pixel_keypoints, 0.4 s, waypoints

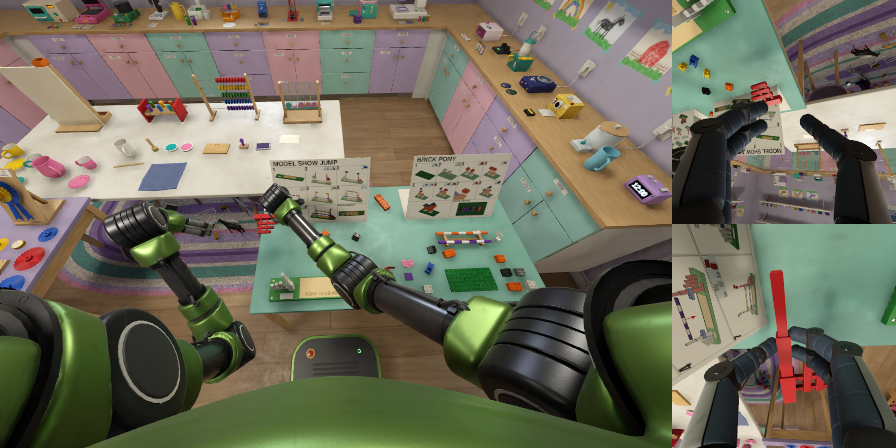R -214 -35 907, -13 46 88, 5 89 -46, 9, tips 0 -13 144, 12 13 146, -12 13 146. L -410 2 684, 23 11 97, -90 -34 26, 35, tips 0 27 146, 12 -26 147, -12 -26 147. Base. Head -2 58. Camera 1674, 0 -53 -85

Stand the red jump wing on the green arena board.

R443458486446480485445485491t500518491i500485494m500484493 L325488480356491486372501482t500501500i500500500m500500500 B500500500 E499500
